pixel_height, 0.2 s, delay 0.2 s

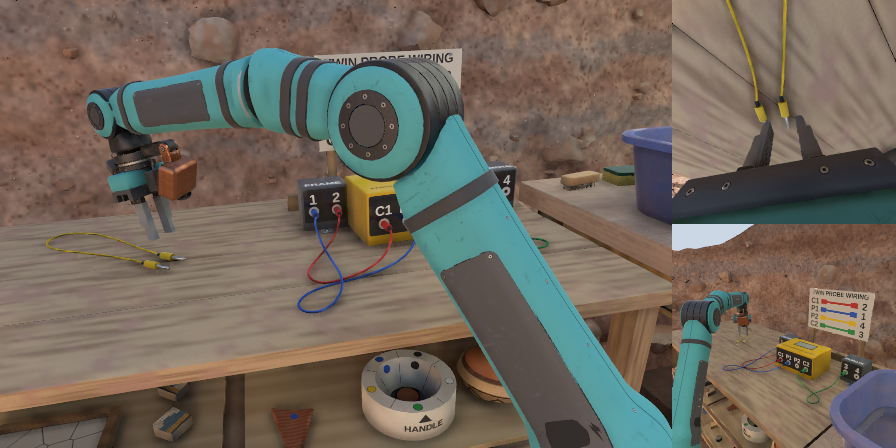R -348 293 792, 17 98 -8, 39 0 92, 32. Camera 355, -2 35 94, 100 5 0

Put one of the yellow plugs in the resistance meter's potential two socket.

R161235049501501499500
